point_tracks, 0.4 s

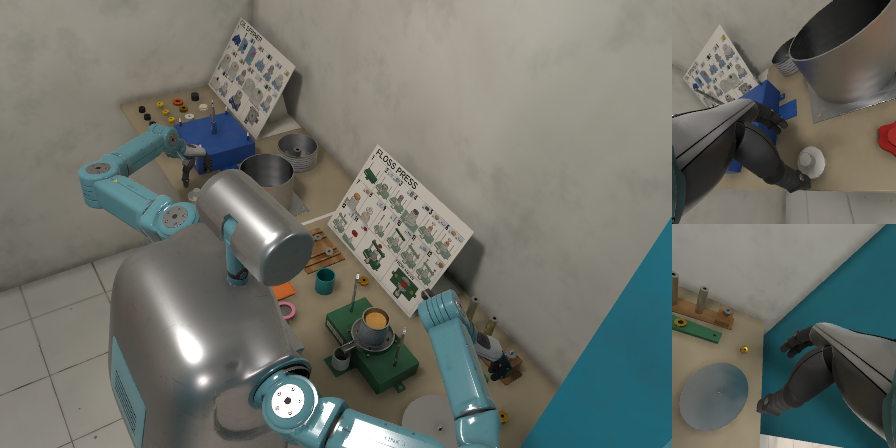R 269 294 1175, -10 74 66, 99 4 10, 80, tips 15 -1 124, 24 94 125, 7 94 125. L -433 -150 1831, -9 73 68, -51 55 -66, 80, tips 15 1 124, 24 -94 125, 6 -94 126. Base. Camera 1264, 10 -73 -68
0: (486.1, 333.5, 1.096)
1: (445.4, 370.3, 1.170)
2: (494.3, 371.1, 1.181)
3: (0.015, -0.001, 0.124)
4: (0.024, 0.094, 0.125)
5: (0.007, 0.094, 0.125)
10: (192.7, 143.0, 1.749)
11: (184.8, 183.0, 1.798)
12: (206.1, 167.0, 1.864)
13: (0.015, 0.001, 0.124)
14: (0.024, -0.094, 0.125)
15: (0.006, -0.094, 0.126)
base: (0.000, 0.000, 0.000)

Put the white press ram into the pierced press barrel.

0: (486.1, 333.5, 1.096)
1: (445.5, 370.3, 1.170)
2: (494.3, 371.1, 1.180)
3: (0.015, -0.002, 0.124)
10: (192.2, 149.4, 1.766)
11: (184.9, 189.0, 1.815)
12: (204.8, 172.2, 1.882)
